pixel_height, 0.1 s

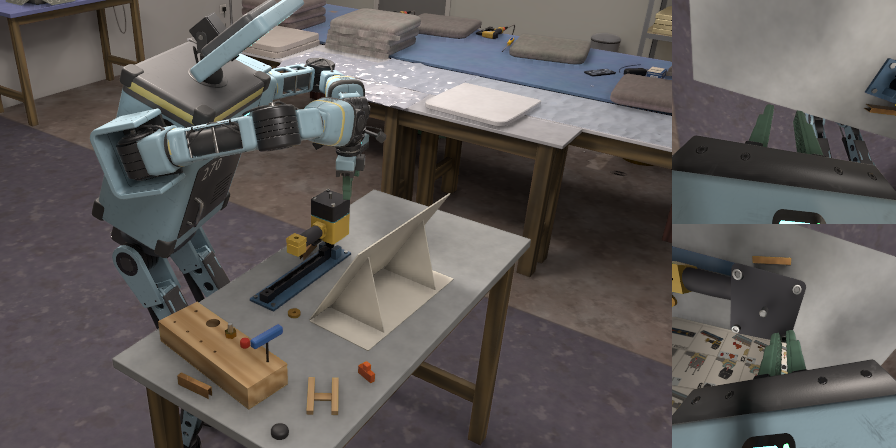R 46 843 1702, 1 100 1, 16 -1 99, 9. L 68 897 1943, 1 100 0, -51 0 -86, 29. Base. Camera 1042, 1 48 88, 100 -2 0

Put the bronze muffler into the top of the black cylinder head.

R346193200500555500492 L352173146 B500500500
